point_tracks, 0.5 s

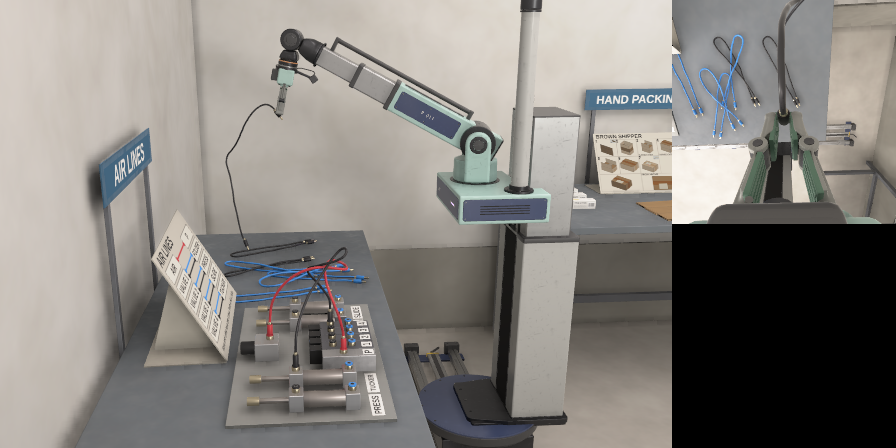R -185 -379 2297, -19 94 27, -6 -28 96, 12. Base. Camera 1591, -1 -96 -28
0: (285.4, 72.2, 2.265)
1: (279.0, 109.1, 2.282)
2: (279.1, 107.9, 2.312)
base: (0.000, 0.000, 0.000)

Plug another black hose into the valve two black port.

0: (283.7, 52.2, 2.247)
1: (276.5, 89.2, 2.269)
2: (276.7, 88.6, 2.288)
